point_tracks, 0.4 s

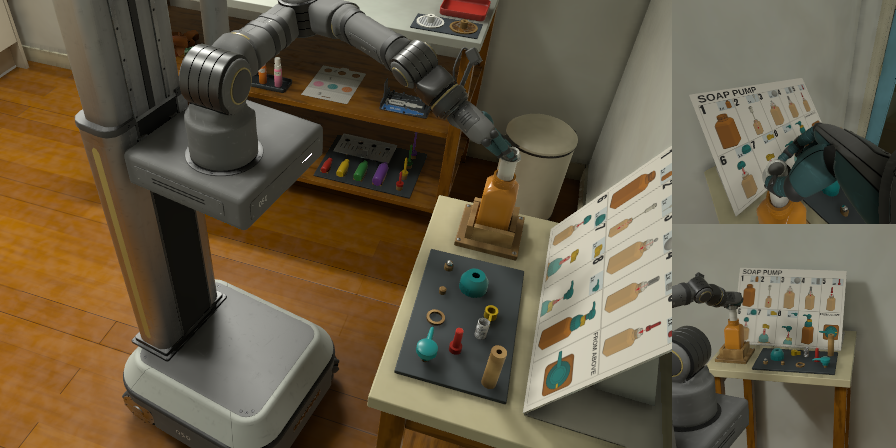R 294 -125 1061, 74 45 50, 13 63 -76, 12, tips 13 23 104, 13 57 105, 5 38 52. Base. Camera 812, 3 -74 -68
0: (462.6, 111.0, 1.001)
1: (504.6, 144.2, 1.073)
2: (510.9, 154.4, 1.048)
3: (0.013, 0.023, 0.104)
4: (0.013, 0.057, 0.105)
5: (0.005, 0.038, 0.052)
base: (0.000, 0.000, 0.000)

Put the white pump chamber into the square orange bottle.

0: (459.3, 128.9, 1.025)
1: (501.6, 162.2, 1.092)
2: (505.4, 168.6, 1.077)
3: (0.014, 0.034, 0.101)
4: (0.014, 0.047, 0.102)
